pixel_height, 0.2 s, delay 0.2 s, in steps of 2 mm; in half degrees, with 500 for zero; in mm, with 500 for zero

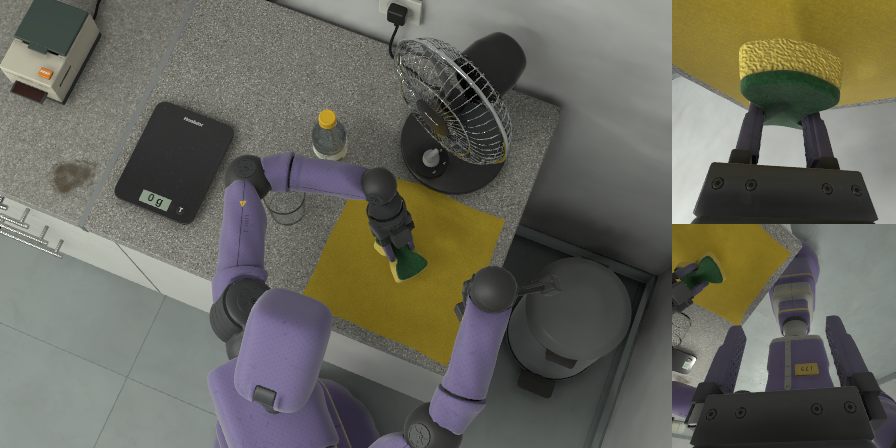R 173 1501 304, 0 100 0, 38 0 -93, 68. L 64 1765 482, 23 90 -38, 85 1 53, 31. Camera 2708, -3 96 29, 100 3 0

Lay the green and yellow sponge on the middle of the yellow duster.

R478315604500500500500 L404257450500546499495
